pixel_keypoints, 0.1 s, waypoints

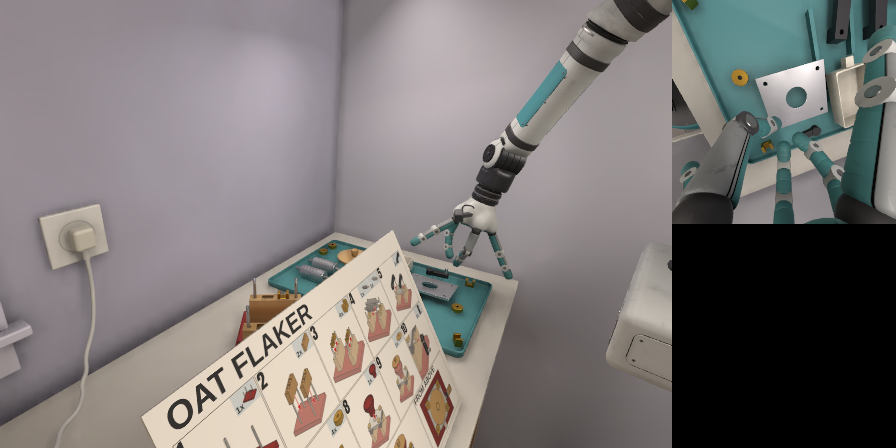R 290 80 895, -30 89 36, 16 -32 93, 21, tips 0 -18 147, 113 -36 129, 11 15 147, -11 15 147, -113 -37 129. Base. Camera 1259, 4 -93 -36

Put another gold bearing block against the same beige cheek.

R641482502627557502616541506t500500500i500500500m500500500r500501500l500501500 B500500500
